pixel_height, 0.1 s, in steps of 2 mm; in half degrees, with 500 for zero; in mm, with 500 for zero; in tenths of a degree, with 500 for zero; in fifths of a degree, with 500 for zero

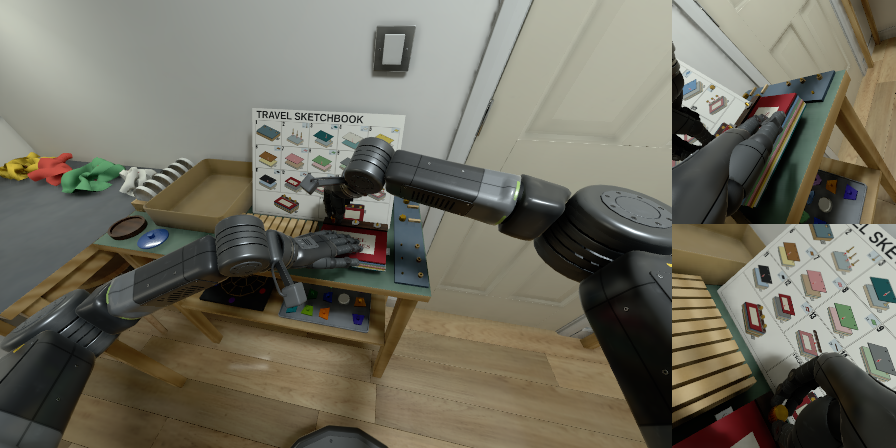R -7 378 431, -5 100 0, -37 -2 93, 8, tips 11 36 123, 24 59 125, 5 59 124, -10 42 56, -22 42 51. L -30 423 284, 9 99 8, -77 12 -62, 30, tips 56 -104 75, 27 -143 97, 4 -153 102, -18 -145 98, -40 -123 85. Base. Head 4 33. Camera 1256, -1 68 73, 100 1 0

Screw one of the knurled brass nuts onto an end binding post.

R334215439500501500492t517527487i496483493m500488494r500500500l501499500 L323278411494500506485t500500500i500500500m500522518r500501501l500501501 B500500500
